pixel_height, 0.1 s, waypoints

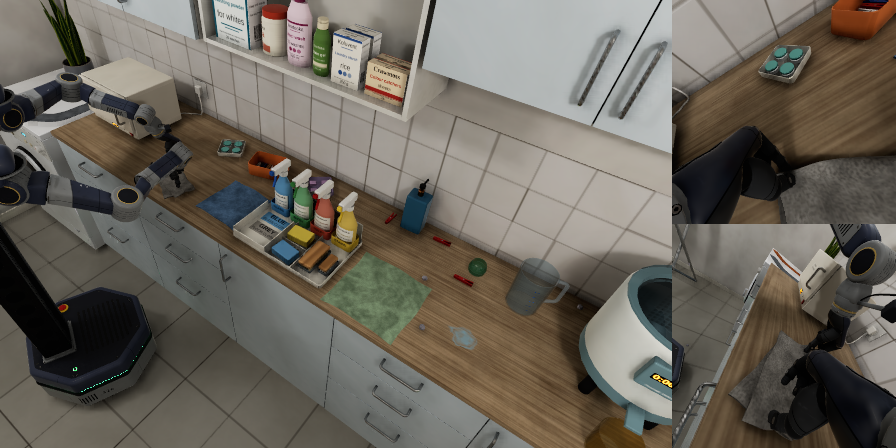R -592 1139 1377, -2 100 3, -60 -4 80, 24, tips 15 19 125, 15 74 125, 7 43 74, -10 41 66, -21 39 59. L -650 1167 1559, -4 94 -33, -55 -29 -78, 0, tips 15 -37 125, 16 -53 126, 6 -45 63, -10 -43 56, -22 -42 51. Base. Camera 1197, 5 70 72, 100 -7 0

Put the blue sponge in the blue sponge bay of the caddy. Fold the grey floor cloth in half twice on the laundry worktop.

R174180058498490498501t500499500i500500500m500500499r500500498l500500499 L173159030500500500501t501483494i503516494m500500500r500500500l501501501 B500500500
